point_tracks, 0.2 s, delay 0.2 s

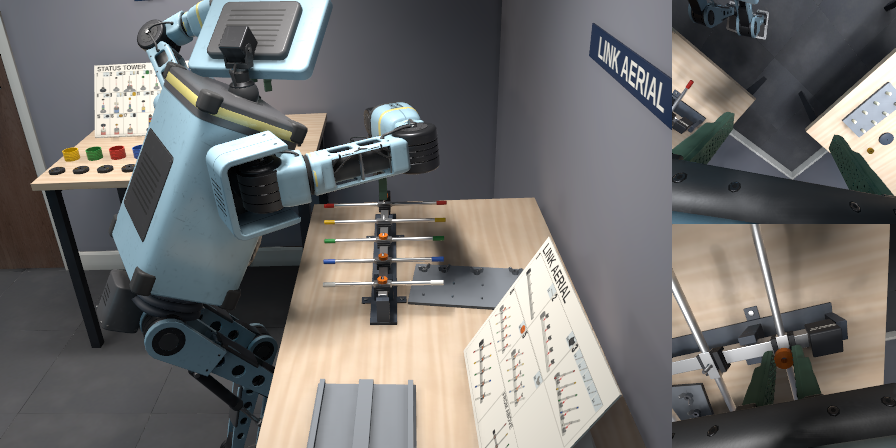R 128 -84 1789, 7 89 46, 7 -46 88, 20. L -216 -406 1894, 7 89 46, -43 -39 81, 110. Base. Camera 1628, -7 -89 -46
0: (380.5, 150.7, 1.734)
1: (382.2, 195.3, 1.771)
2: (382.4, 189.1, 1.806)
10: (254.4, 39.1, 1.839)
11: (252.2, 76.8, 1.947)
12: (267.6, 86.4, 1.841)
base: (0.000, 0.000, 0.000)

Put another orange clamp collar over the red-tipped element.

0: (380.8, 153.4, 1.737)
1: (382.5, 196.3, 1.783)
2: (382.6, 193.1, 1.801)
10: (254.4, 39.1, 1.839)
11: (252.2, 76.8, 1.946)
12: (267.6, 86.4, 1.841)
